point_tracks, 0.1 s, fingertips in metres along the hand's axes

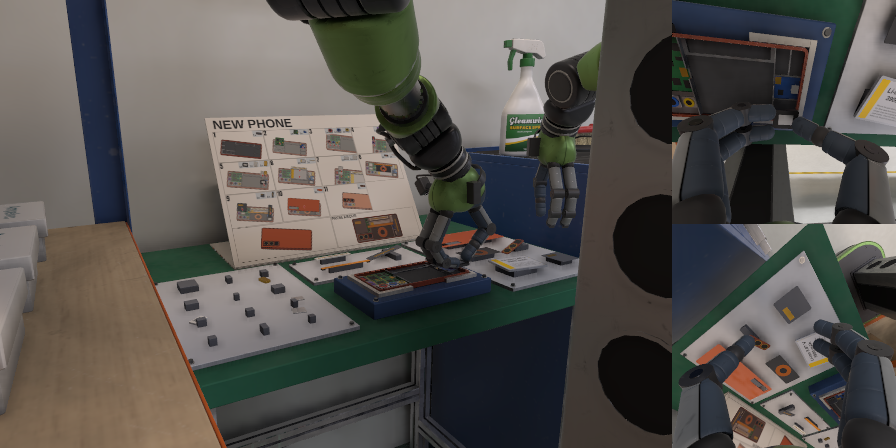R 378 -19 863, 1 97 23, -5 23 -97, 65, tips 0 -42 146, 12 40 147, -12 40 147. L 187 61 747, 8 96 26, 89 -18 43, 16, tips 0 16 129, 12 -16 130, -12 -16 130. Base. Camera 271, -2 -97 -23
0: (554.5, 143.6, 0.835)
1: (539.8, 207.3, 0.904)
2: (557.9, 217.4, 0.821)
3 thumb: (0.000, -0.042, 0.146)
4 index: (0.012, 0.040, 0.147)
5 middle: (-0.012, 0.040, 0.147)
10: (456.2, 186.0, 0.716)
11: (466.1, 260.4, 0.754)
12: (448.0, 265.5, 0.739)
13 thumb: (0.000, 0.016, 0.129)
14 index: (0.012, -0.016, 0.130)
15 middle: (-0.012, -0.016, 0.130)
base: (0.000, 0.000, 0.000)

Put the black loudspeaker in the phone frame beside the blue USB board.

0: (554.5, 143.6, 0.835)
1: (539.8, 207.3, 0.904)
2: (558.0, 217.4, 0.821)
5 middle: (-0.012, 0.040, 0.146)
10: (454.6, 189.4, 0.719)
11: (463.9, 263.5, 0.757)
12: (447.2, 268.2, 0.743)
13 thumb: (0.000, 0.015, 0.128)
14 index: (0.012, -0.015, 0.130)
15 middle: (-0.012, -0.015, 0.130)
